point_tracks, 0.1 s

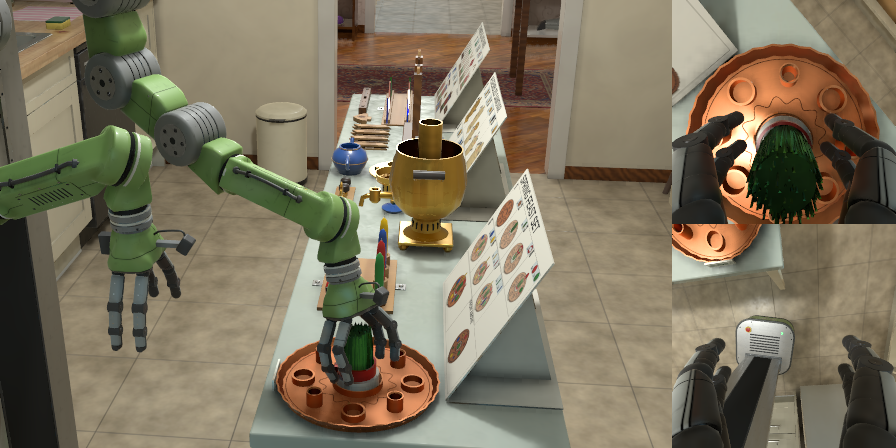R -283 136 1354, 5 90 44, -18 44 -88, 126, tips 18 -74 147, 18 74 147, -18 74 147, -18 -74 147. L 47 234 1509, 22 96 16, -74 27 -62, 90, tips 19 53 147, 18 -53 147, -18 -53 147, -18 53 147. Base. Camera 869, 0 -92 -40
0: (134.4, 242.4, 1.302)
1: (163.3, 289.1, 1.418)
2: (127.7, 340.6, 1.290)
3: (0.018, -0.074, 0.147)
4: (0.018, 0.074, 0.147)
5: (-0.018, 0.074, 0.147)
6: (-0.018, -0.074, 0.147)
10: (347.5, 294.7, 1.490)
11: (338.9, 375.3, 1.475)
12: (386.0, 351.2, 1.543)
13: (0.019, 0.053, 0.147)
14: (0.018, -0.053, 0.147)
15: (-0.018, -0.053, 0.147)
16: (-0.018, 0.053, 0.147)
base: (0.000, 0.000, 0.000)

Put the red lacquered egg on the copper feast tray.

0: (134.5, 242.3, 1.302)
1: (163.3, 289.1, 1.418)
2: (127.6, 340.5, 1.290)
10: (347.4, 293.5, 1.489)
11: (338.8, 374.2, 1.474)
12: (386.0, 350.1, 1.543)
